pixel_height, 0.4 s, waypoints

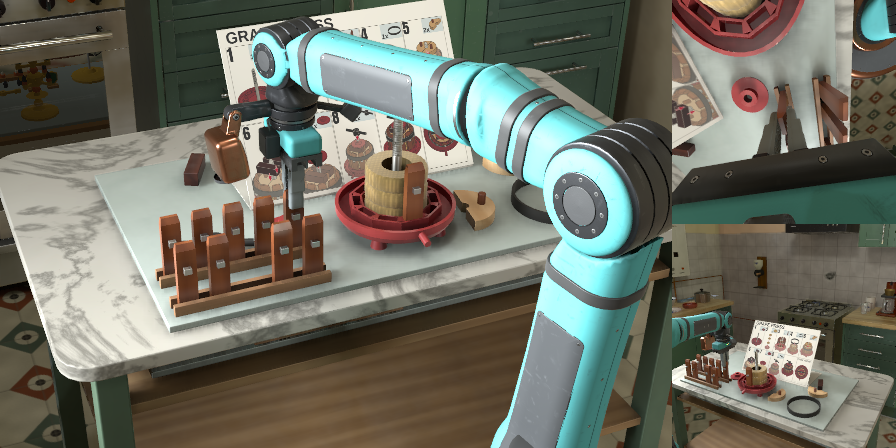R -56 804 1406, 1 100 0, 39 0 -92, 10. Camera 914, 0 52 86, 100 -1 0

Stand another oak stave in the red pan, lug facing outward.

R316163159500518501490
